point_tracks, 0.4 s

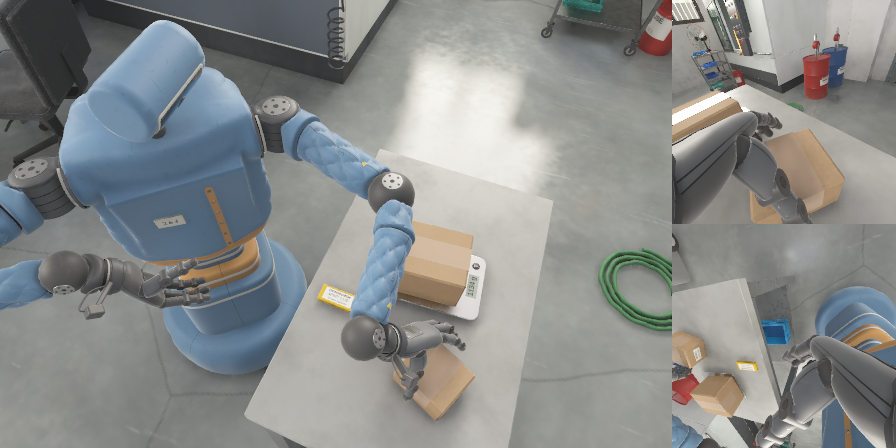R -268 109 848, 94 -25 24, -5 61 79, 96, tips 17 -13 122, 29 102 125, 6 107 125, -18 107 121. L 189 280 849, 30 77 56, -73 57 -39, 96, tips 17 25 116, 30 -118 117, 6 -118 118, -19 -118 114. Camera 940, 0 -57 -82
0: (131.1, 297.2, 0.819)
1: (189.9, 263.3, 0.802)
2: (202.2, 293.8, 0.894)
3: (0.017, -0.013, 0.122)
4: (0.029, 0.102, 0.125)
5: (0.006, 0.107, 0.125)
6: (-0.018, 0.107, 0.121)
10: (420.5, 328.2, 0.782)
11: (412.9, 389.2, 0.827)
12: (451.3, 347.5, 0.872)
13: (0.017, 0.025, 0.116)
14: (0.030, -0.118, 0.117)
15: (0.006, -0.118, 0.118)
16: (-0.019, -0.118, 0.114)

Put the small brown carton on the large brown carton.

4: (0.029, 0.106, 0.123)
6: (-0.018, 0.106, 0.121)
10: (420.2, 330.8, 0.788)
11: (412.8, 391.2, 0.833)
12: (450.9, 349.7, 0.878)
13: (0.017, 0.025, 0.117)
14: (0.030, -0.116, 0.118)
15: (0.006, -0.117, 0.119)
